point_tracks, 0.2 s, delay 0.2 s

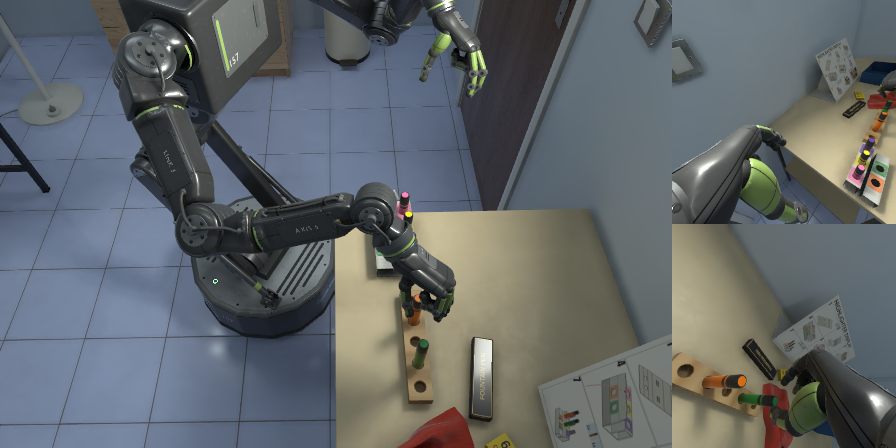R 152 153 876, -6 87 49, 98 14 -13, 19, tips 15 23 124, 15 71 125, 7 43 74, -10 40 66, -21 39 59. L 231 -292 1051, -18 84 52, -88 -37 30, 88, tips 15 5 124, 24 -98 125, 6 -98 125, -9 -40 66, -21 -39 60. Base. Camera 967, -3 -58 -81
0: (434.0, 253.1, 0.817)
1: (411.8, 309.8, 0.878)
2: (434.4, 313.5, 0.873)
3: (0.015, 0.023, 0.124)
4: (0.015, 0.071, 0.125)
5: (0.007, 0.043, 0.074)
6: (-0.010, 0.040, 0.066)
7: (-0.021, 0.039, 0.059)
10: (464.5, 21.6, 0.989)
11: (422.2, 74.5, 1.067)
12: (471.5, 89.6, 1.035)
13: (0.015, 0.005, 0.124)
14: (0.024, -0.098, 0.125)
15: (0.006, -0.098, 0.125)
16: (-0.009, -0.040, 0.066)
17: (-0.021, -0.039, 0.060)
base: (0.000, 0.000, 0.000)

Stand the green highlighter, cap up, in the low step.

0: (437.7, 276.8, 0.806)
1: (413.6, 332.0, 0.867)
2: (436.5, 337.0, 0.861)
3: (0.015, 0.024, 0.124)
5: (0.006, 0.044, 0.074)
10: (464.6, 21.6, 0.989)
11: (422.2, 74.5, 1.067)
12: (471.6, 89.6, 1.035)
13: (0.015, 0.004, 0.124)
15: (0.006, -0.099, 0.125)
